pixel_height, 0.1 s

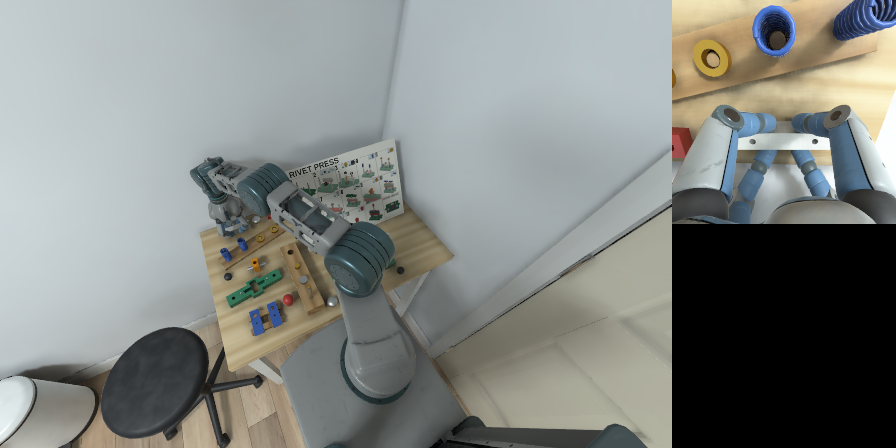R -383 766 582, 0 100 0, -96 0 28, 33, tips 0 -26 157, 26 0 157, 0 26 157, -26 0 157. Base. Head -28 52. Camera 794, 0 79 62, 100 0 0

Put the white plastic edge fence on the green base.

R234227028500500500484t500511495i482500491m500480490r518500491 E501500
